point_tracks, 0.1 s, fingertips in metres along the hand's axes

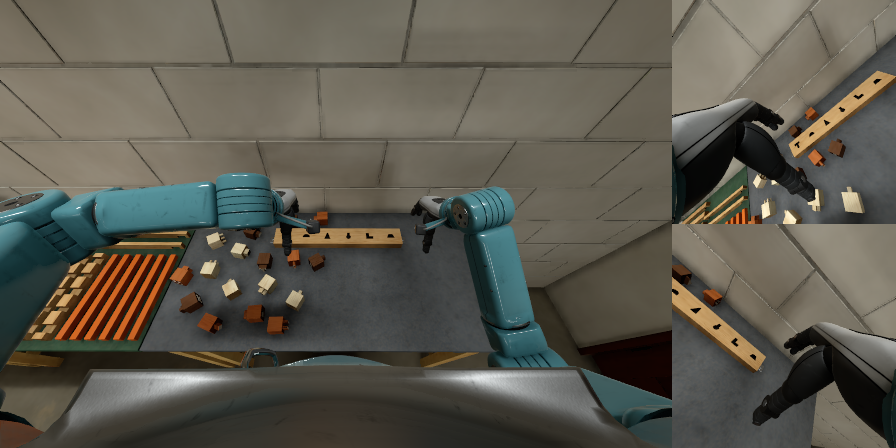R 222 13 586, 0 61 79, 0 -79 61, 96, tips 15 -12 123, 21 106 124, 4 106 125. L -103 9 510, 0 61 79, 0 79 -61, 96, tips 15 12 123, 21 -106 124, 4 -106 125. Base. Camera 732, 0 -61 -79
0: (436.1, 195.8, 0.491)
1: (425.2, 247.2, 0.551)
2: (414.8, 211.2, 0.622)
3 thumb: (0.015, -0.012, 0.123)
4 index: (0.021, 0.106, 0.124)
5 middle: (0.004, 0.106, 0.125)
10: (279.4, 188.3, 0.415)
11: (286.5, 248.9, 0.475)
12: (292.6, 207.7, 0.545)
13 thumb: (0.015, 0.012, 0.123)
14 index: (0.021, -0.106, 0.124)
15 middle: (0.004, -0.106, 0.125)
base: (0.000, 0.000, 0.000)

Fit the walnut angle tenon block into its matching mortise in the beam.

0: (436.1, 195.5, 0.491)
1: (425.2, 246.9, 0.551)
2: (414.8, 211.0, 0.621)
10: (280.7, 193.3, 0.425)
11: (287.5, 252.0, 0.485)
12: (293.4, 211.2, 0.556)
